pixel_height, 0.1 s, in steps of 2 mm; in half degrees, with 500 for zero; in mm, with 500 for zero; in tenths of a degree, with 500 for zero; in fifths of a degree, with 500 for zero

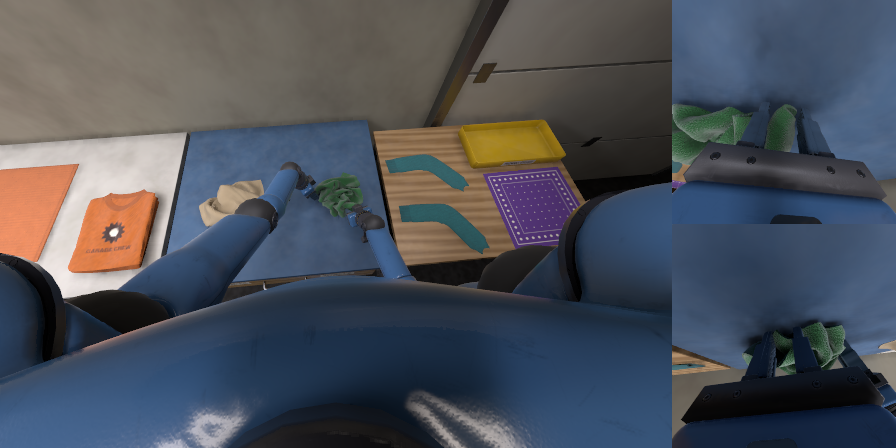R 68 882 432, -27 74 61, -91 0 -41, 27. L -107 888 524, 26 95 17, -55 0 83, 40. Base. Head -6 67. Camera 1704, 0 92 39, 100 0 0

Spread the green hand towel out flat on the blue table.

R351210411500500500500 L312192408500500500495 B500500500
